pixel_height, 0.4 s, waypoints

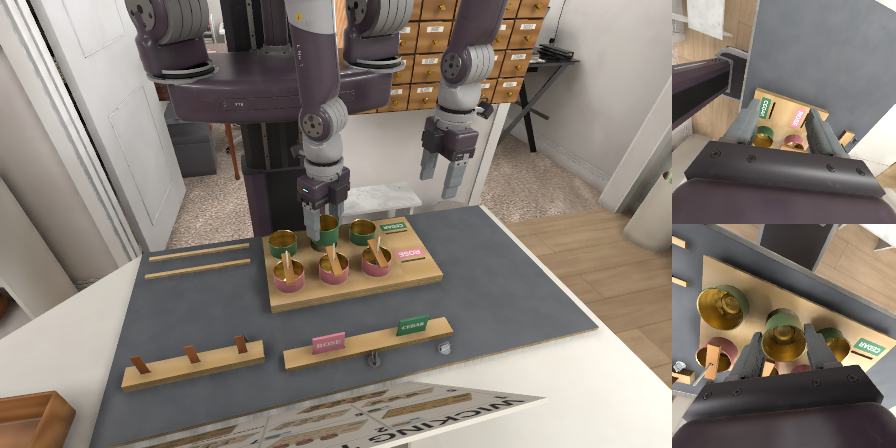R -17 435 547, 0 100 0, 68 0 73, 55. L 210 359 594, -1 100 0, 39 1 -92, 64. Base. Camera 513, 1 62 79, 100 -1 0

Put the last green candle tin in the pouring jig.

R322229067500500500490 L437181154 B500500500
